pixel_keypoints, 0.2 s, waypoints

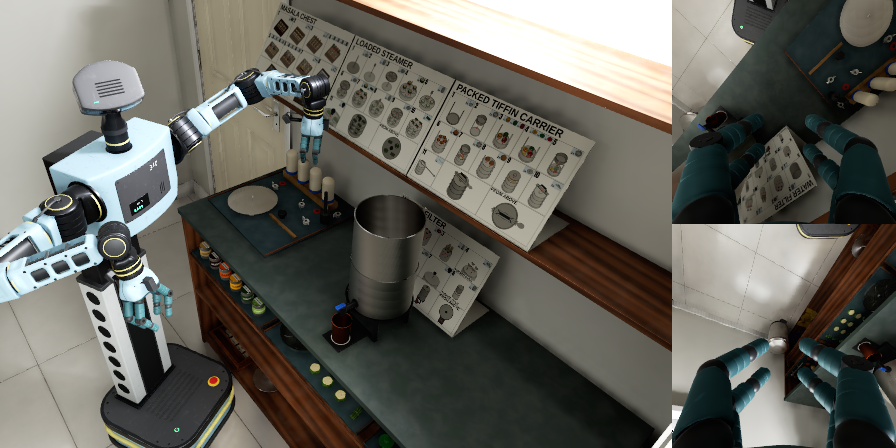R -421 218 1239, 22 83 51, 41 -55 73, 30, tips 18 -23 131, 19 23 131, -19 23 131, -19 -24 131. L -78 -217 1653, -8 78 62, 11 -61 78, 42, tips 18 30 131, 19 -29 131, -19 -29 131, -19 30 131. Base. Camera 1317, 5 -78 -62

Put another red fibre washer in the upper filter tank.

R299578500314647502326629498t500499500i500500500m500501500r500500500 L472356530471398528469413529t500500500i500500500m500499500r500500500 B500500500
